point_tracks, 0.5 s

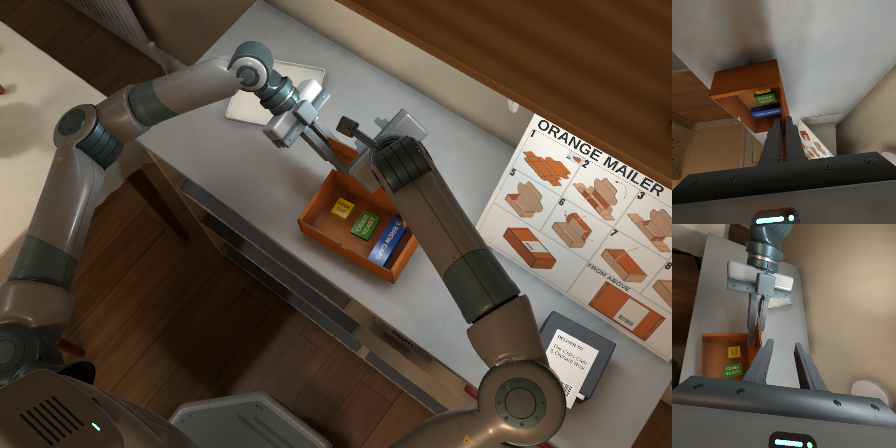R 62 -155 1165, -11 -30 95, 68 -72 -15, 39. L 18 -113 1281, 64 63 44, 57 -78 26, 7. Base. Camera 1263, -9 -39 -92
0: (383.3, 147.4, 1.051)
1: (359.2, 146.5, 1.169)
2: (382.4, 121.6, 1.160)
10: (302.9, 120.6, 1.228)
11: (348.5, 158.8, 1.285)
12: (340.4, 169.3, 1.278)
base: (0.000, 0.000, 0.000)

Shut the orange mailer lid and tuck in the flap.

0: (369.8, 180.3, 1.077)
1: (347.3, 176.5, 1.195)
2: (370.1, 152.0, 1.186)
10: (303.8, 120.5, 1.228)
11: (348.4, 159.9, 1.283)
12: (342.5, 167.8, 1.278)
